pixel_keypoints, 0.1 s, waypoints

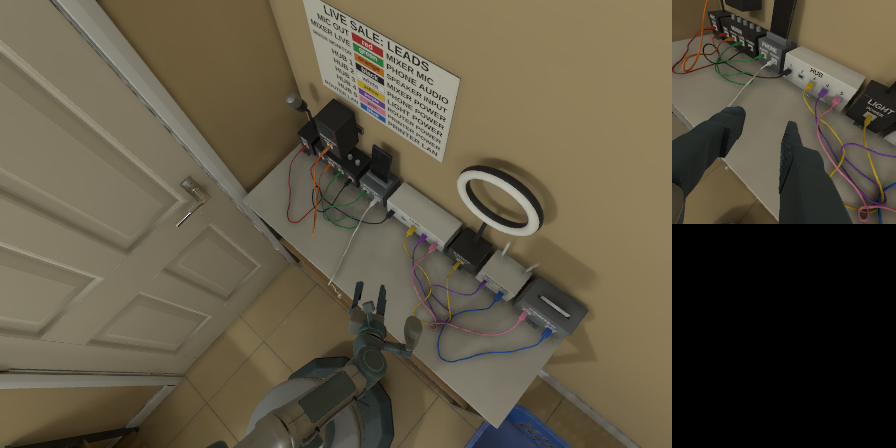R 118 184 1068, 22 -55 81, 97 21 -12, 45. Base. Camera 2046, -14 -37 -92

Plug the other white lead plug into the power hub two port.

R508629523510579522532595524 B500501500
